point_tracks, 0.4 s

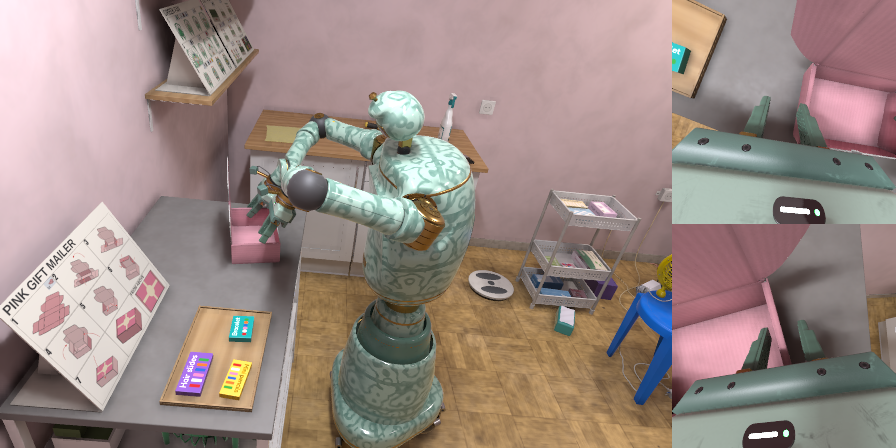R -303 -49 1611, -66 63 40, -12 -61 78, 38. L -217 33 1350, -56 77 31, -19 -48 86, 38. Base. Camera 877, 10 -85 -51
0: (270.2, 186.8, 1.563)
1: (249.6, 214.1, 1.588)
2: (250.2, 204.5, 1.634)
10: (283.5, 202.5, 1.313)
11: (261.9, 229.2, 1.375)
12: (262.8, 238.9, 1.325)
base: (0.000, 0.000, 0.000)

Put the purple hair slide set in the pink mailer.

0: (274.0, 170.3, 1.553)
1: (258.8, 204.7, 1.555)
2: (253.9, 190.6, 1.629)
10: (276.2, 215.5, 1.240)
11: (259.7, 240.5, 1.328)
12: (252.2, 255.4, 1.244)
base: (0.000, 0.000, 0.001)
